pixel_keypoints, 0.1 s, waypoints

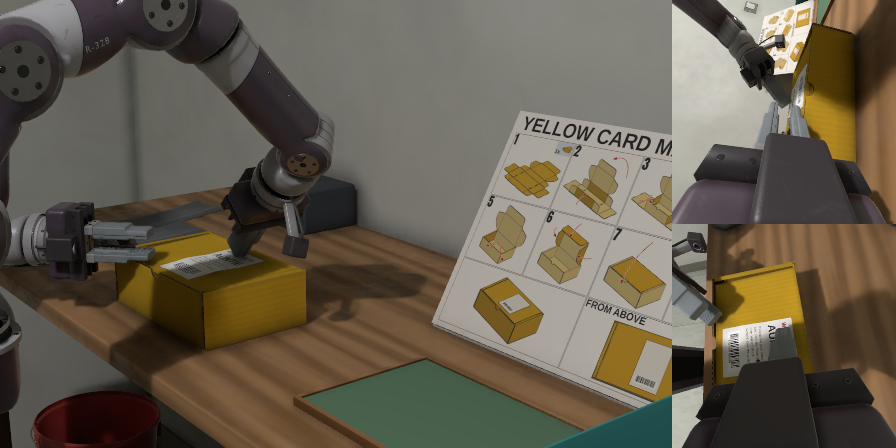R -129 26 1380, -42 54 73, 79 -18 59, 0. L -253 25 1359, 99 3 -16, 1 97 26, 18. Base. Camera 475, -1 -97 -26

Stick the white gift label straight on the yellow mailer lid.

R437454502396533500412528502 L213504518296538514293482511 B500499500
